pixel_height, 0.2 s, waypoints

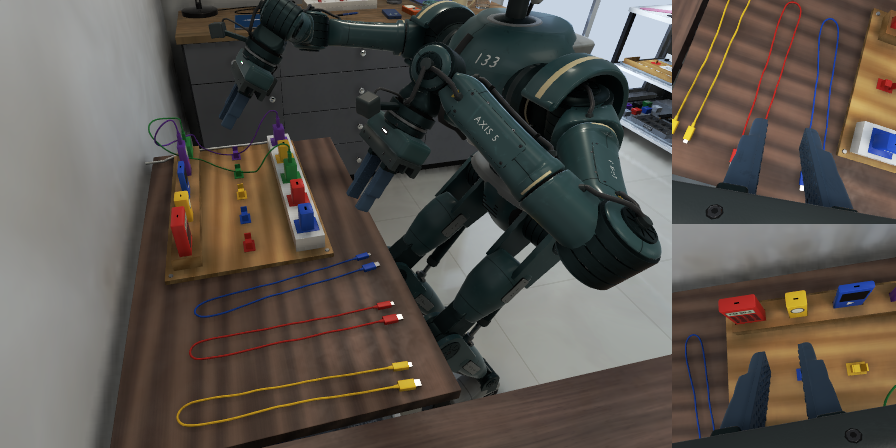R -208 360 784, -54 82 -18, -33 -1 95, 24. L 37 381 551, -48 86 -17, -34 0 94, 28. Base. Camera 614, 0 62 79, 100 0 0

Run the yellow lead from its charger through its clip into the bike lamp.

R227117254500500500500 L359196233 B502510510
